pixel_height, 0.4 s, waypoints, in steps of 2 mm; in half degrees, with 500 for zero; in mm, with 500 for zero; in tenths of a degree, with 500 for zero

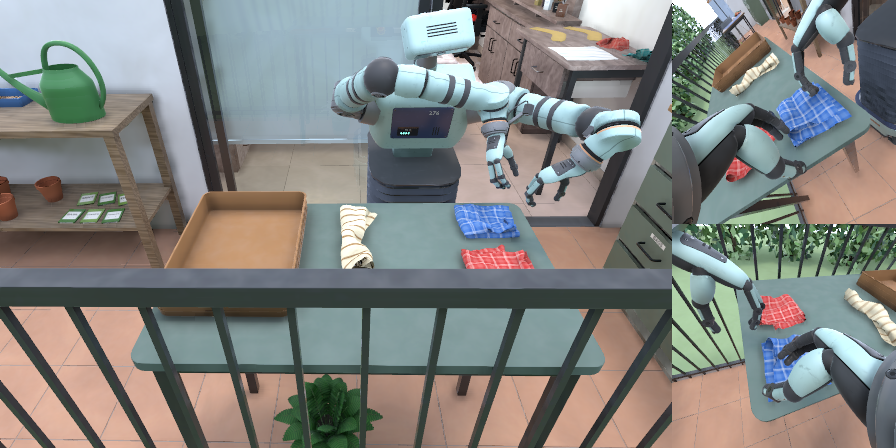R 424 548 928, 54 80 -25, -65 21 -73, 40, tips 12 13 105, 18 65 105, 3 66 105. L 471 546 831, 10 98 17, 99 -10 4, 44, tips 12 -11 104, 18 -67 105, 3 -68 105. Base. Camera 1468, -1 59 81, 100 2 0

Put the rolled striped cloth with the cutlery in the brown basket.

R512182457501500501501t500500500i500500500m500500500 L547202457501500500501t500500500i500500500m500500500 B544526500
